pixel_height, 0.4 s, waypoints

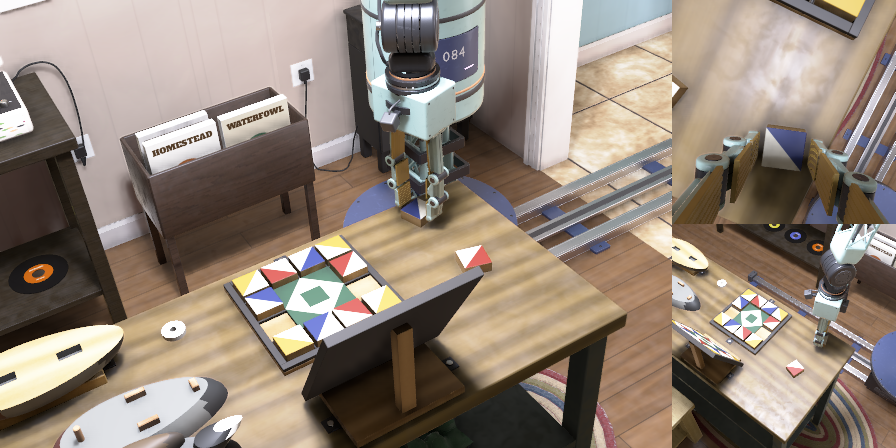R 67 903 1224, 0 100 0, -72 0 70, 60. Camera 944, -6 61 79, 100 9 0

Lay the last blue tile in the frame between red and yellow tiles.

R418201035500501500483
